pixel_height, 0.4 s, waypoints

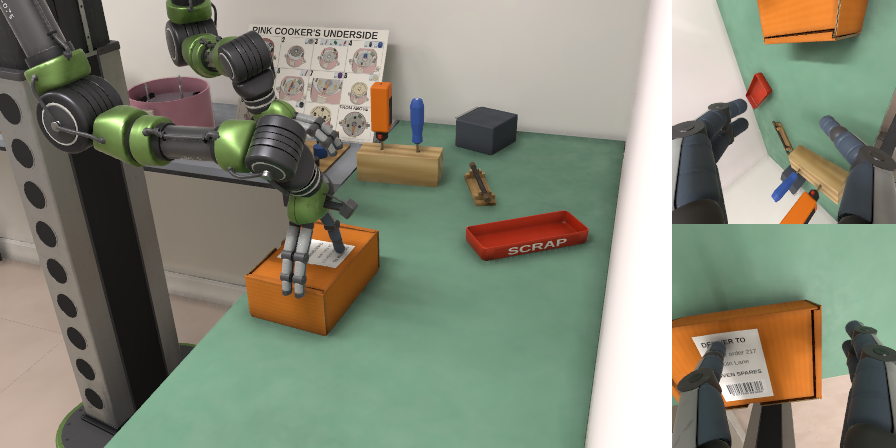R -61 593 947, 4 100 -7, -48 -4 -88, 126, tips 0 -76 145, 12 74 147, -12 74 147. L -57 520 1210, 72 67 -21, -52 71 47, 80, tips 0 49 145, 12 -48 147, -12 -48 147. Base. Camera 696, -2 48 88, 100 5 0

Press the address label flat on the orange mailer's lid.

R291247162499500500500t500500501i500500500m500500500 L319158175500500500501t500501500i500500500m500500500 B500500500
